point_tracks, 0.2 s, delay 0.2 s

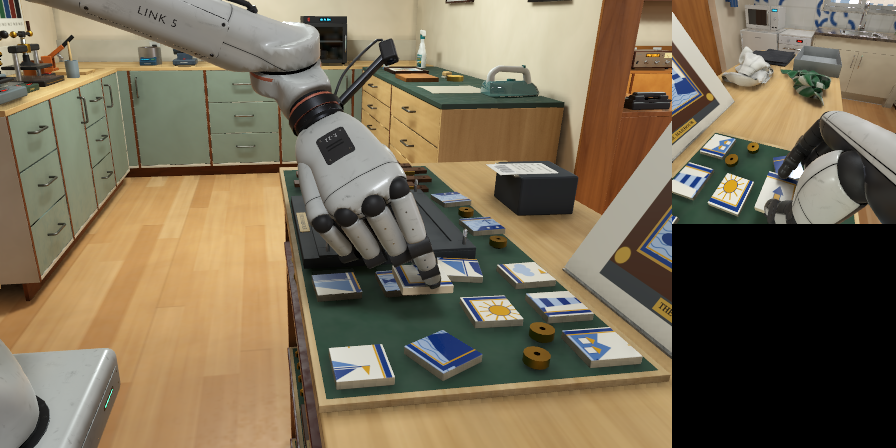R 98 43 622, 50 79 37, 11 37 -92, 17, tips 21 40 177, 22 94 178, 9 62 91, -14 58 81, -31 59 73. Base. Camera 346, 1 -93 -36
0: (371.2, 174.3, 0.578)
1: (416.6, 253.6, 0.639)
2: (424.8, 267.5, 0.605)
3: (0.021, 0.040, 0.177)
4: (0.022, 0.094, 0.178)
5: (0.009, 0.062, 0.091)
6: (-0.014, 0.058, 0.081)
7: (-0.031, 0.059, 0.073)
base: (0.000, 0.000, 0.000)

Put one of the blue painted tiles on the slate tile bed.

0: (371.5, 168.5, 0.576)
1: (418.5, 251.1, 0.631)
2: (423.7, 259.7, 0.609)
3: (0.022, 0.050, 0.174)
4: (0.023, 0.084, 0.175)
5: (0.009, 0.064, 0.089)
6: (-0.015, 0.061, 0.079)
7: (-0.030, 0.059, 0.072)
